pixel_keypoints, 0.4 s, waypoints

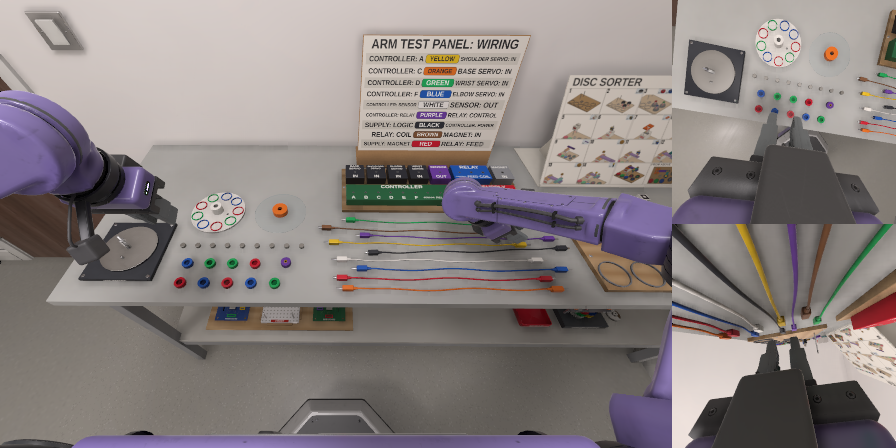R 439 22 669, 83 36 43, 2 -79 62, 19. L -291 -16 457, 0 28 96, 100 1 0, 21. Head 0 52. Camera 594, 0 -62 -78

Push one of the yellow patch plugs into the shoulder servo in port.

R654497535 L266439500
